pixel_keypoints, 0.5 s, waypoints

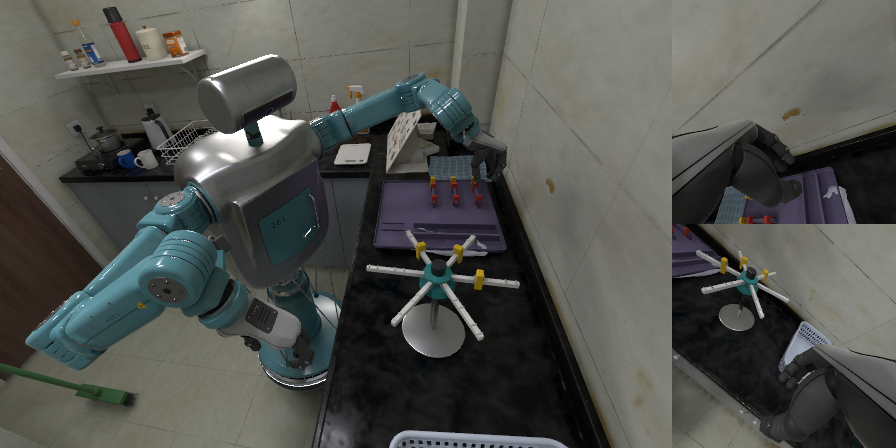R -96 202 498, -11 71 70, 97 22 -8, 52, tips 15 14 124, 21 80 125, 4 80 125. L 389 -123 810, 15 78 61, -96 27 -11, 23, tips 15 -28 124, 24 -66 126, 6 -66 125. Base. Camera 766, -14 -77 -62

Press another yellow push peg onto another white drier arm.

R437629501416677501462695501t500500500i500500500m500500500 L653320662642385642651375659t500500500i500499500m500500500 B500500500
